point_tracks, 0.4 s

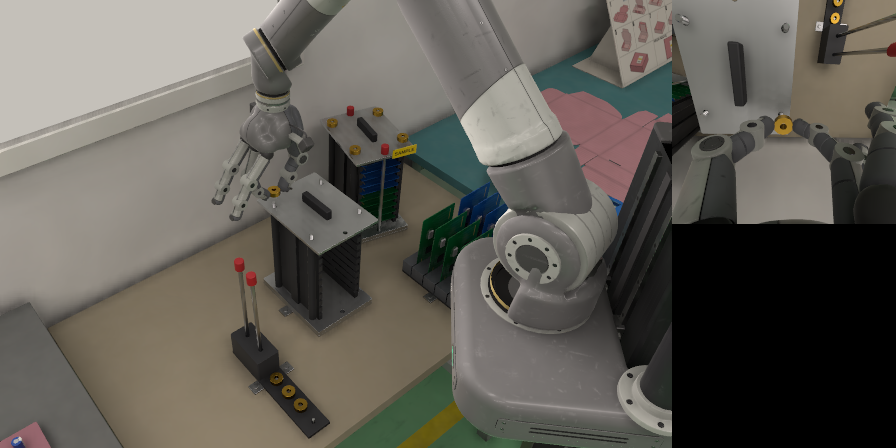R -120 -73 1246, -5 78 62, -76 37 -53, 22, tips 0 -25 176, 30 106 171, 0 21 178, -30 105 171. Base. Camera 1826, 1 -75 -66
0: (272.3, 131.0, 1.171)
1: (281.5, 181.4, 1.257)
2: (263.7, 188.8, 1.235)
3: (0.000, -0.025, 0.176)
4: (0.030, 0.106, 0.171)
5: (0.000, 0.021, 0.178)
6: (-0.030, 0.105, 0.171)
base: (0.000, 0.000, 0.000)

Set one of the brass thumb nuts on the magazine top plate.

0: (272.6, 135.2, 1.183)
1: (277.9, 186.1, 1.265)
2: (266.5, 190.8, 1.251)
3: (0.000, -0.021, 0.175)
4: (0.030, 0.107, 0.171)
5: (0.000, 0.015, 0.176)
